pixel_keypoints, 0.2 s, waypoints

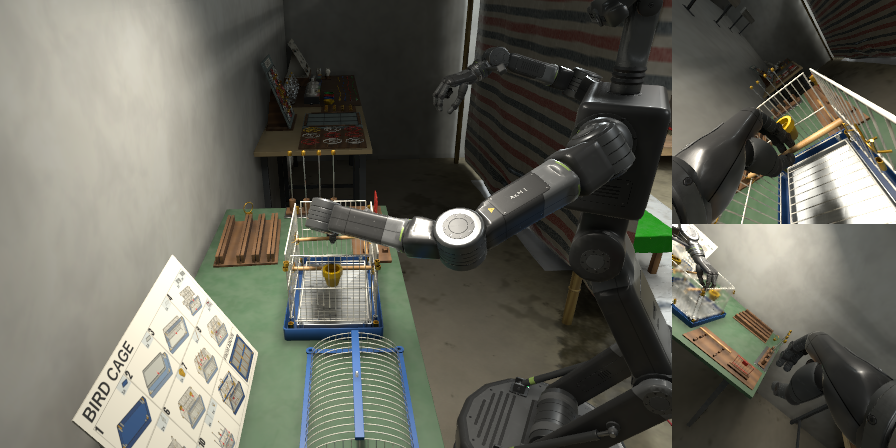R 359 -380 1599, -31 88 37, -93 -21 -30, 22, tips 15 28 125, 23 65 126, 6 66 125, -10 40 66, -21 39 59. L -10 30 1288, 3 65 76, 4 76 -65, 5, tips 15 -34 125, 25 -54 126, 6 -55 125, -10 -43 56, -22 -42 51. Base. Camera 752, -2 -90 -44

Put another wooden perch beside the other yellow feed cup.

R622273500613329500602324500t500499500i501500500m500501500r500500500l499500499 L497473503497523505497516501t501489497i498505498m500504498r500500500l500500500 B500500500
